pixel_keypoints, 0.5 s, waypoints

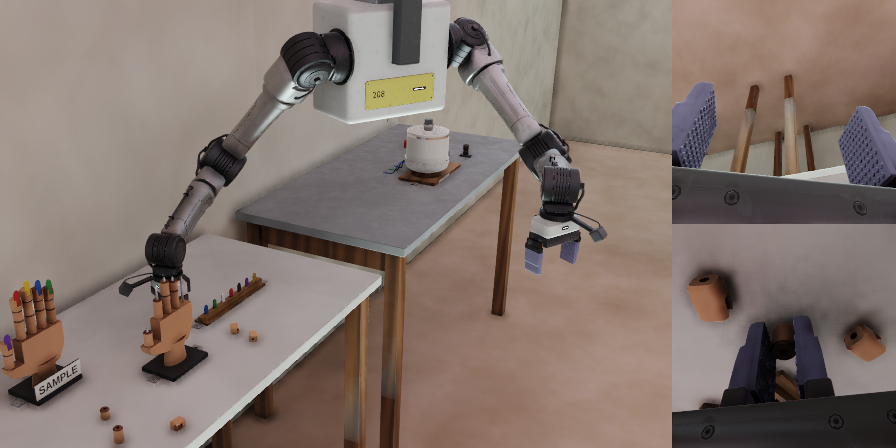R -391 219 1859, 0 93 38, -59 -31 75, 18. L 459 79 1671, 0 93 38, -85 20 -49, 94. Camera 1719, 0 -93 -38

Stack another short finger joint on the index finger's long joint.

R324477439330553444325549437 L718476500693563500731545500
